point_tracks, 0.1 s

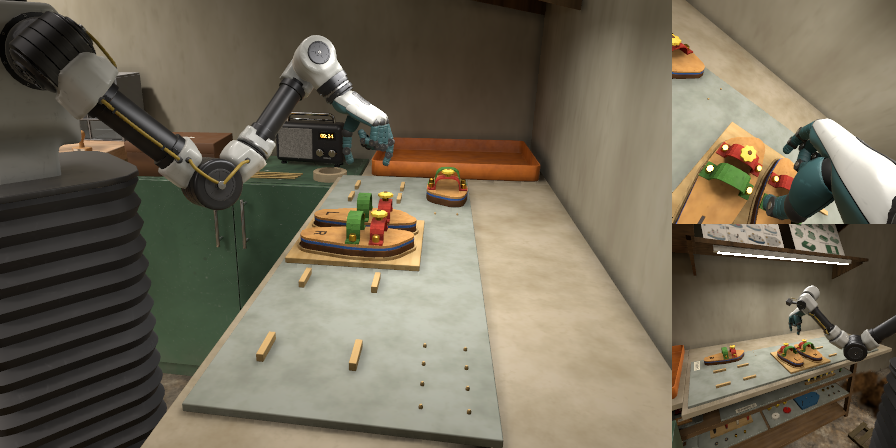R 65 -132 1129, 1 95 33, 98 6 -18, 39, tips 15 10 124, 15 84 125, 6 43 74, -10 40 66, -22 39 60. Base. Camera 429, -1 -94 -33
0: (367.9, 97.3, 1.090)
1: (352.8, 157.3, 1.135)
2: (381.5, 158.3, 1.124)
3: (0.015, 0.010, 0.124)
4: (0.015, 0.084, 0.125)
5: (0.006, 0.043, 0.074)
6: (-0.010, 0.040, 0.066)
7: (-0.022, 0.039, 0.060)
base: (0.000, 0.000, 0.000)

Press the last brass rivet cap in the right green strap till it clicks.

done
